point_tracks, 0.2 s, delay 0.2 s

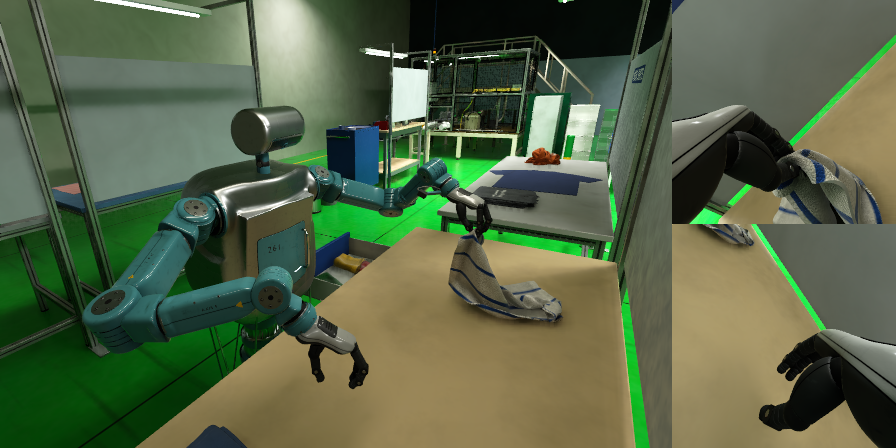R 1 293 695, 3 94 34, 99 1 -11, 47, tips 15 16 124, 21 78 125, 4 78 125. L 406 24 1050, 24 96 15, -72 7 69, 0, tips 15 -39 124, 22 -54 126, 4 -54 123. Base. Camera 1435, -3 -94 -34
0: (334.0, 322.6, 0.654)
1: (318.5, 374.6, 0.698)
2: (353.1, 376.6, 0.691)
3: (0.015, 0.016, 0.124)
4: (0.021, 0.078, 0.125)
5: (0.004, 0.078, 0.125)
10: (467.2, 191.0, 1.032)
11: (471.6, 231.4, 1.057)
12: (478.4, 231.0, 1.043)
13: (0.015, -0.039, 0.124)
14: (0.022, -0.054, 0.126)
15: (0.004, -0.054, 0.123)
base: (0.000, 0.000, 0.000)

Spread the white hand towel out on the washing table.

0: (334.0, 322.6, 0.654)
1: (318.5, 374.6, 0.698)
2: (353.0, 376.6, 0.691)
10: (456.1, 167.7, 1.004)
11: (466.0, 209.5, 1.015)
12: (472.6, 207.9, 1.000)
13: (0.020, -0.074, 0.105)
14: (0.018, -0.026, 0.111)
15: (0.004, -0.046, 0.119)
